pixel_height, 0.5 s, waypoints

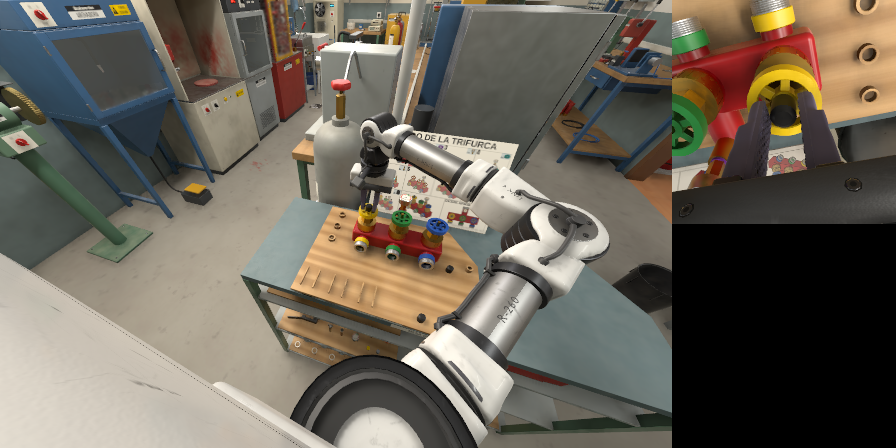R 98 441 498, 1 100 0, -94 1 33, 23. Base. Camera 598, 0 72 69, 100 0 0

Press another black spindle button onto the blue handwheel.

R369201173500500500506 B500500500
